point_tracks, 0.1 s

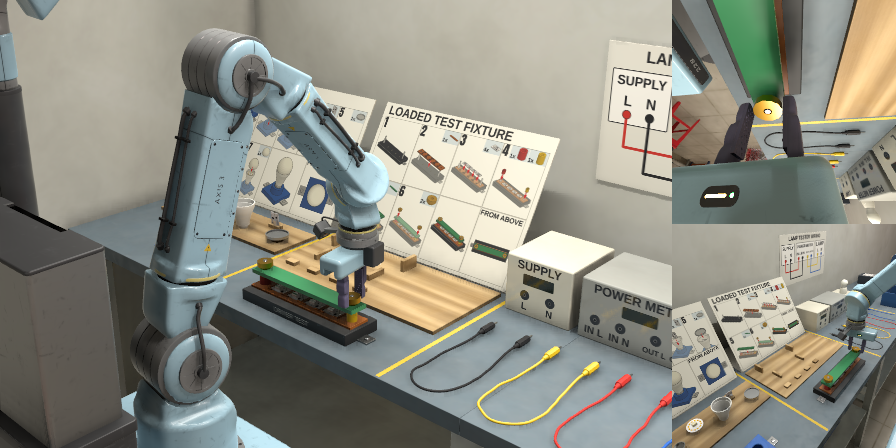R 37 112 1509, 1 93 37, 60 -30 74, 35. Camera 736, -1 -93 -37
0: (356.5, 223.6, 1.465)
1: (347.2, 296.2, 1.489)
2: (366.3, 284.4, 1.530)

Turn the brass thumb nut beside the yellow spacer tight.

0: (352.4, 223.1, 1.467)
1: (350.1, 296.7, 1.487)
2: (355.6, 282.6, 1.537)
